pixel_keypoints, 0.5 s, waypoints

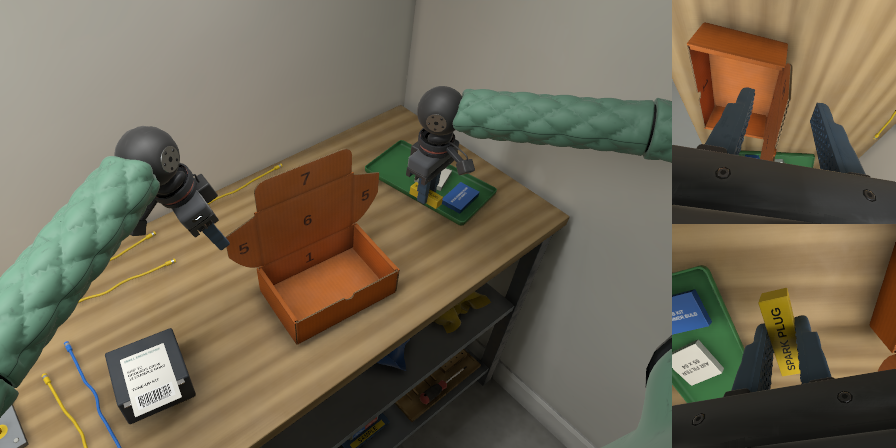R 192 -64 1153, -1 69 72, -67 53 -51, 20. L -212 13 950, 28 52 81, -55 -60 58, 50. Base. Camera 920, 1 -70 -72

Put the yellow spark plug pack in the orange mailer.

R558428447559489448547500453 L343451501370492501387529501 B500500500
